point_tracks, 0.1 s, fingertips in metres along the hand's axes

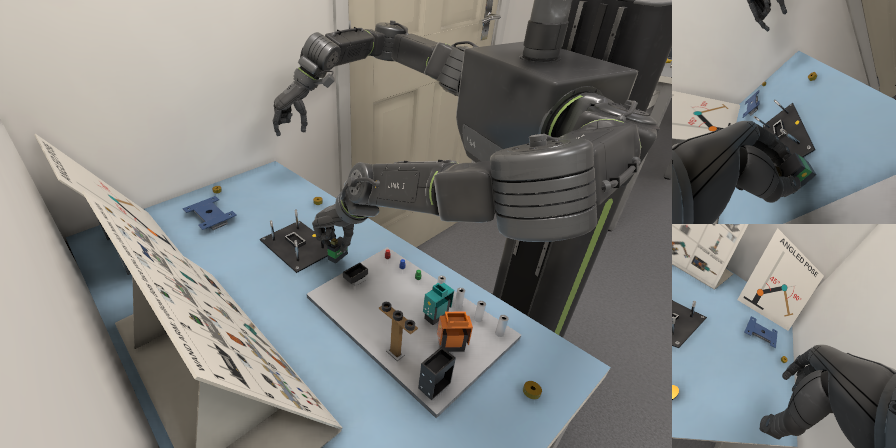R -116 -240 1053, 4 82 58, -96 20 -21, 34, tips 13 7 105, 12 71 106, 5 36 62, -9 34 55, -18 32 50. L 2 41 834, 4 82 57, 76 35 -55, 15, tips 13 -24 105, 19 -52 106, 5 -52 105, -8 -34 50, -18 -33 45. Base. Camera 557, -4 -82 -57
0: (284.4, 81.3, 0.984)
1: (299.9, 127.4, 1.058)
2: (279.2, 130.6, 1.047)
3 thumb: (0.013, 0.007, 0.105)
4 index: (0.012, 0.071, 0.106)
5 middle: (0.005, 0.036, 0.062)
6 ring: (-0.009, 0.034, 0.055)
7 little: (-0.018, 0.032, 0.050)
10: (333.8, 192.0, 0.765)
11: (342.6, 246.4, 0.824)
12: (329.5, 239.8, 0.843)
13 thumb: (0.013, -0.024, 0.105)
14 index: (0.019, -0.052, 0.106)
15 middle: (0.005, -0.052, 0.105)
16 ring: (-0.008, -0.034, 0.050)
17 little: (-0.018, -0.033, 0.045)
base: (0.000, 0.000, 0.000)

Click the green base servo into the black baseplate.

0: (284.5, 81.3, 0.984)
1: (300.1, 127.4, 1.059)
2: (279.2, 130.5, 1.047)
5 middle: (0.005, 0.036, 0.063)
6 ring: (-0.009, 0.034, 0.054)
10: (331.9, 180.7, 0.753)
11: (338.7, 235.0, 0.817)
12: (330.2, 231.9, 0.826)
13 thumb: (0.015, -0.042, 0.099)
14 index: (0.018, -0.042, 0.102)
15 middle: (0.004, -0.043, 0.102)
16 ring: (-0.008, -0.034, 0.049)
17 little: (-0.017, -0.033, 0.044)
